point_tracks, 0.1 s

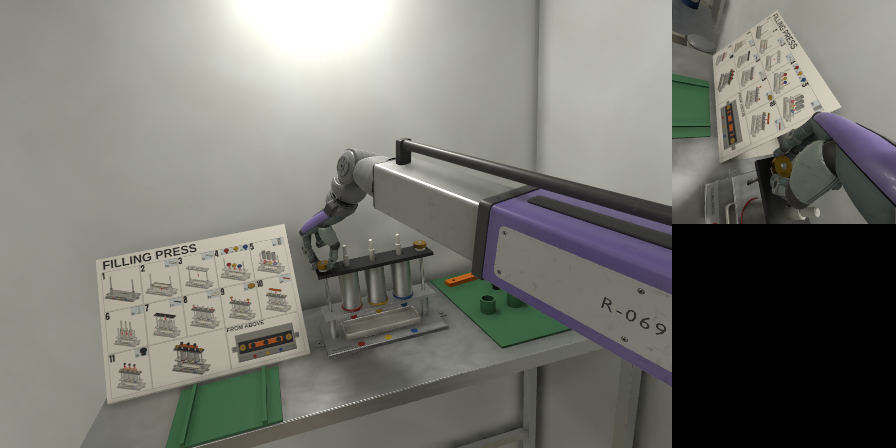R -31 85 796, 13 95 29, -83 -5 55, 20, tips 12 29 121, 24 62 122, 6 66 123, -8 28 67, -17 30 58. Base. Camera 1366, -14 -95 -29
0: (312.3, 209.3, 0.761)
1: (328.5, 263.7, 0.785)
2: (313.4, 261.7, 0.807)
3: (0.012, 0.029, 0.121)
4: (0.024, 0.062, 0.122)
5: (0.006, 0.066, 0.123)
6: (-0.008, 0.028, 0.067)
7: (-0.017, 0.030, 0.058)
base: (0.000, 0.000, 0.000)

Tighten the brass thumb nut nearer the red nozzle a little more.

0: (312.0, 208.7, 0.763)
1: (324.1, 263.3, 0.788)
2: (317.5, 260.5, 0.808)
3: (0.019, 0.056, 0.110)
4: (0.021, 0.049, 0.118)
5: (0.006, 0.049, 0.116)
6: (-0.008, 0.029, 0.065)
base: (0.000, 0.000, -0.001)
